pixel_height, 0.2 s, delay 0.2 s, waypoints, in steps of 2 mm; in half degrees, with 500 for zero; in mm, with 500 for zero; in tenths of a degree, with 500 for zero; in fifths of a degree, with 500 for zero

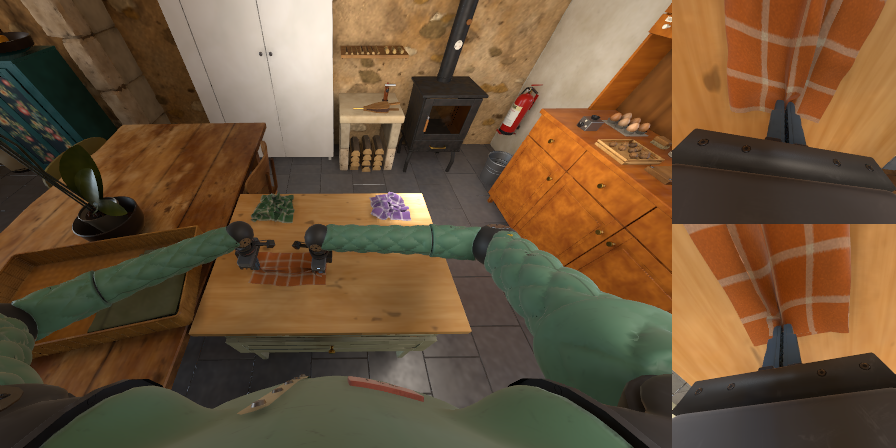R -57 806 437, -1 100 0, 5 0 100, 2. L -311 804 450, 0 100 1, -4 1 -100, 2. Base. Head 0 50. Camera 1609, 0 77 64, 100 0 0

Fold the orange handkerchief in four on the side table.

R320270399500499499498 L256267399499501500499 B499500500
